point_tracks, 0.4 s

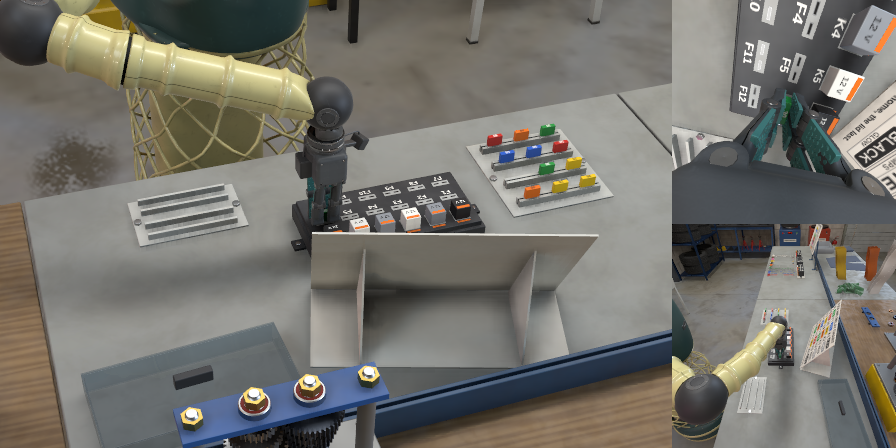R -22 -23 1950, -3 75 66, 31 63 -71, 8. Base. Camera 1336, 2 -75 -66
0: (324.2, 156.1, 1.871)
1: (320.3, 204.9, 1.960)
2: (325.2, 215.0, 1.940)
base: (0.000, 0.000, 0.000)

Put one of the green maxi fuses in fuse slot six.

0: (324.5, 154.3, 1.871)
1: (319.3, 200.6, 1.965)
2: (326.8, 216.0, 1.934)
